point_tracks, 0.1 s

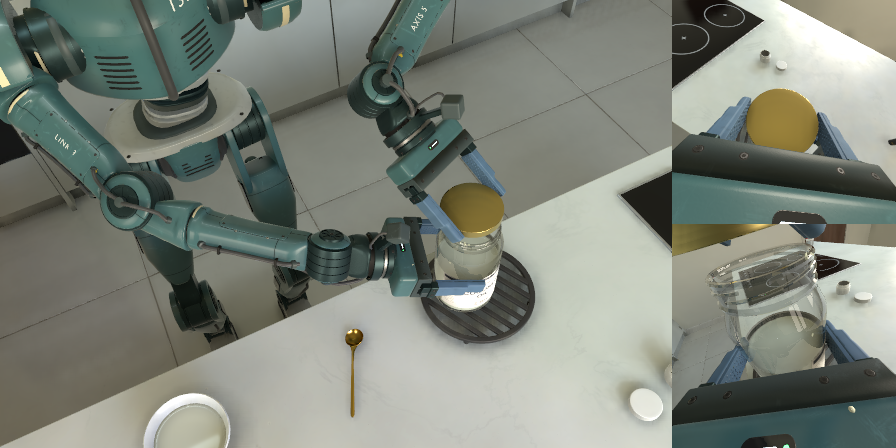R 193 48 946, 97 1 22, 13 79 -60, 93. L 186 -18 859, 65 75 11, -68 64 -37, 85. Camera 920, -8 -58 -81
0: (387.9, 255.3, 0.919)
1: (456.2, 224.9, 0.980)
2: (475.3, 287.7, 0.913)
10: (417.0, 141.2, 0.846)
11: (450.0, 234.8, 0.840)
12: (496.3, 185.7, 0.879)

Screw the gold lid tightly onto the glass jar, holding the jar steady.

0: (387.9, 255.3, 0.920)
1: (457.0, 227.5, 0.977)
2: (474.4, 284.7, 0.916)
10: (417.1, 140.9, 0.846)
11: (451.8, 232.6, 0.841)
12: (494.7, 187.3, 0.877)
